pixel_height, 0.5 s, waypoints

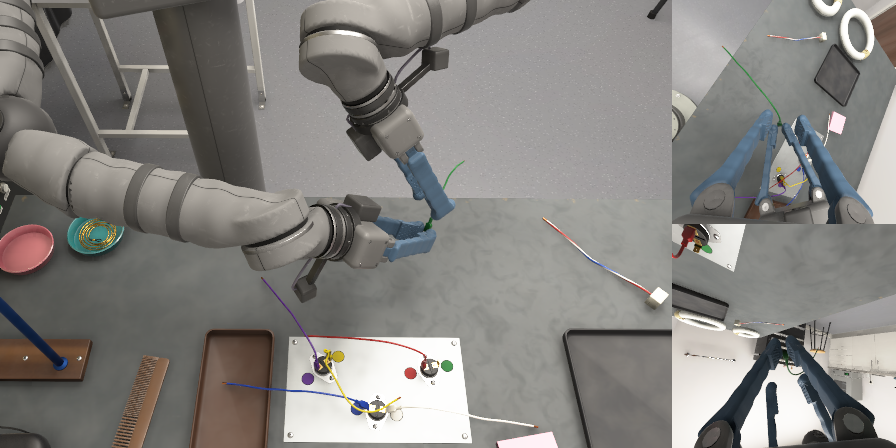R 117 673 444, 73 59 35, -59 27 76, 7. L 128 615 470, 50 86 -15, 34 -35 -87, 36. Camera 805, 0 82 57, 100 0 0

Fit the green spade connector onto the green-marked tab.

R424234136505504496493 L430199183500501501500
